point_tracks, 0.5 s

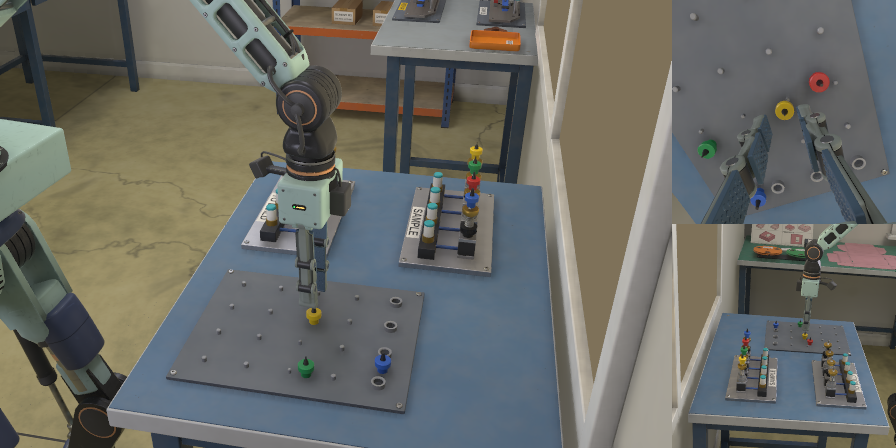R -32 87 1055, 0 86 51, 29 -49 82, 31. Base. Camera 673, 0 -86 -51
0: (310.7, 210.6, 0.994)
1: (306.4, 294.1, 1.034)
2: (317.8, 274.4, 1.076)
base: (0.000, 0.000, 0.000)

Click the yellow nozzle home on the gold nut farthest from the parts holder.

0: (310.5, 224.0, 1.006)
1: (306.3, 306.1, 1.046)
2: (317.6, 286.2, 1.088)
